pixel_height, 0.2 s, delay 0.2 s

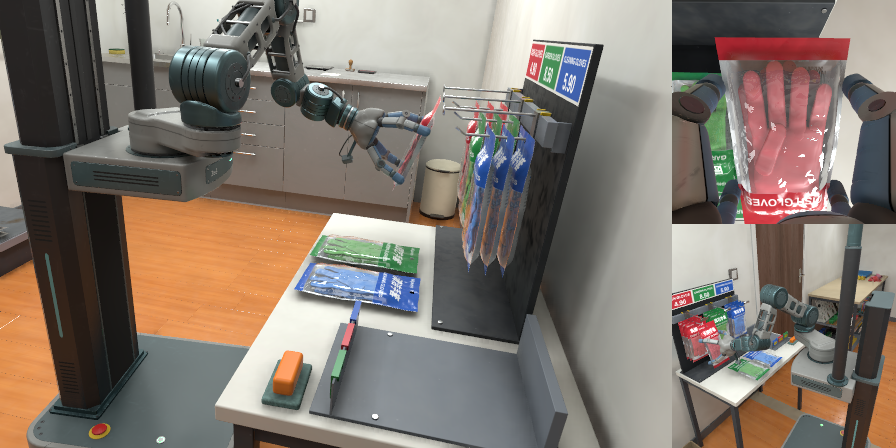R 205 267 1147, 92 34 -19, 38 -66 65, 159, tips 0 -89 157, 89 0 157, 0 89 157, -89 0 157. Base. Camera 489, 3 38 92, 100 -7 0

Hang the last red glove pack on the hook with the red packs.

R424146232501500500485t500506502i491499502m500489503r511499504 B500500500
